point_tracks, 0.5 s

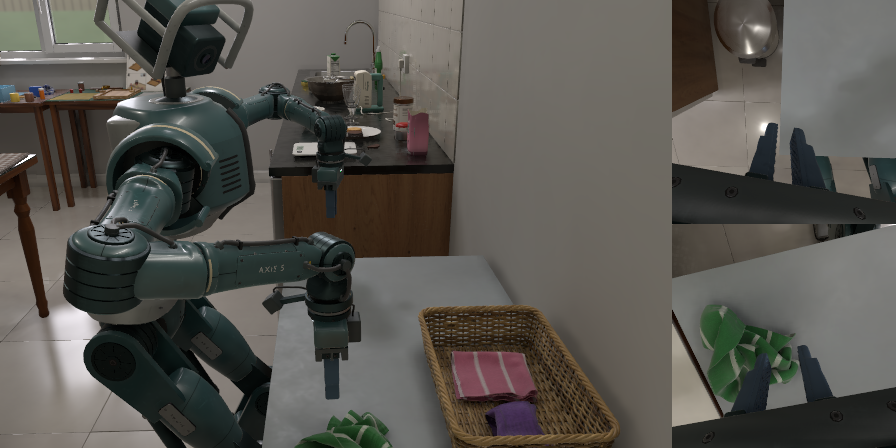R -7 243 914, 2 94 33, -5 -33 94, 30. L -11 -32 1496, 1 93 36, -17 35 -92, 16. Base. Camera 1395, -1 -93 -36
0: (328.5, 311.9, 0.875)
1: (331.4, 391.9, 0.891)
2: (330.0, 372.7, 0.938)
10: (329.9, 163.8, 1.454)
11: (329.3, 212.8, 1.480)
12: (331.8, 208.0, 1.513)
base: (0.000, 0.000, 0.000)

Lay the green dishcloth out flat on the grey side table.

0: (329.3, 341.5, 0.900)
1: (330.7, 419.0, 0.916)
2: (331.6, 398.9, 0.963)
10: (329.8, 163.8, 1.454)
11: (329.2, 212.8, 1.480)
12: (331.7, 208.1, 1.513)
